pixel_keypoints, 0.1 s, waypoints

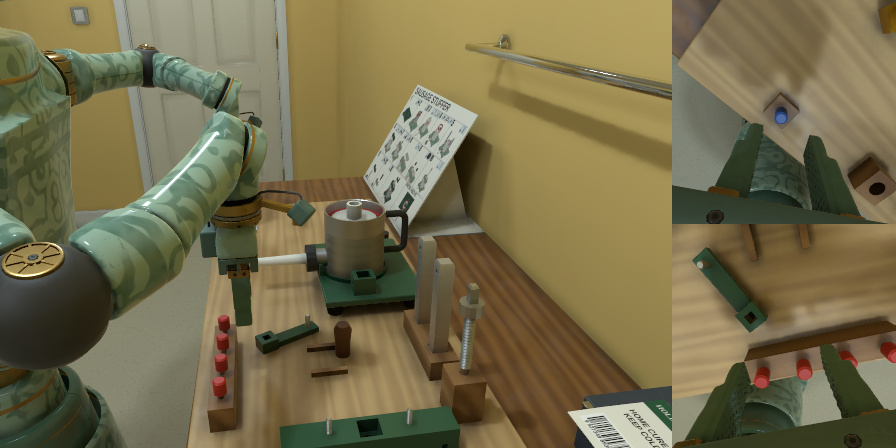R -124 105 704, 1 92 40, 16 39 -91, 59. L -230 -76 1158, 2 92 39, 62 30 -72, 35. Base. Camera 485, -1 -92 -39

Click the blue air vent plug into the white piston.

R399492499407593499407639499 L390371503400455505390446501 B500500500
